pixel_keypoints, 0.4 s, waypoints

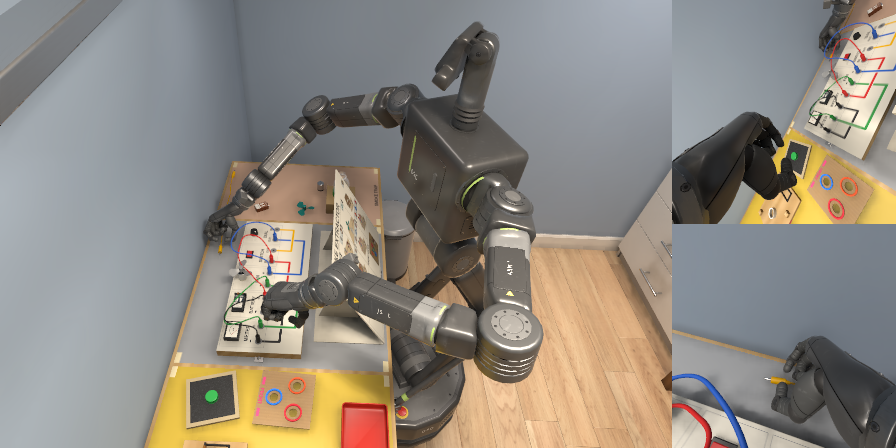R -363 61 1467, -7 97 24, -100 -8 3, 8, tips 17 30 106, 18 62 107, 6 43 74, -10 40 66, -21 39 59. L -114 210 1015, -19 79 59, 86 42 -29, 9, tips 18 -30 106, 18 -64 108, 6 -44 74, -10 -40 66, -21 -39 59. Base. Camera 1118, 4 -71 -70

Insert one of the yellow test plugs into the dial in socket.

R383472506391528505380528504t500499500i500503500m500501501r499500500l499500500 L454583500454647499441636501t500500500i500500500m500500501r500500500l500500500 B500500500
